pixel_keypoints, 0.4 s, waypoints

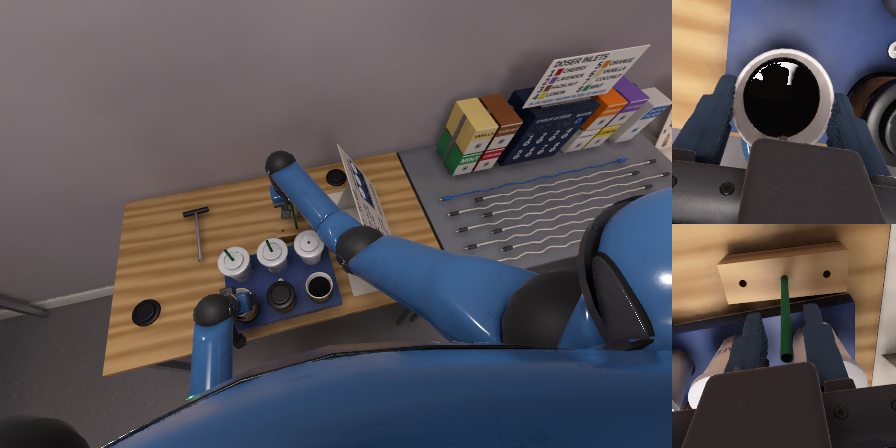R -138 -42 927, 0 46 89, 97 -22 12, 30. L -275 222 831, -9 17 98, 97 -21 12, 71. Base. Head -14 60. Camera 950, 0 -50 -87

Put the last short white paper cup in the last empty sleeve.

R451449505453481506460479502 L395624524424611522386625519 B499500500
